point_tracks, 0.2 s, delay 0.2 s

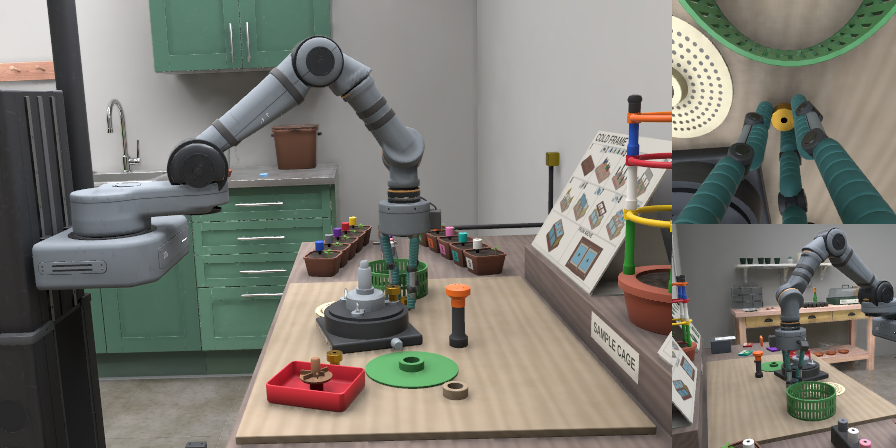R 141 150 1405, 4 98 18, 64 -16 75, 24. Base. Camera 439, -4 -98 -18
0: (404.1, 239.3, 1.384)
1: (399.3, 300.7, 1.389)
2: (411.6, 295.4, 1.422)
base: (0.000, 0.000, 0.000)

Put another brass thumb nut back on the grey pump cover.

0: (400.6, 226.1, 1.373)
1: (398.4, 288.0, 1.378)
2: (405.8, 283.0, 1.412)
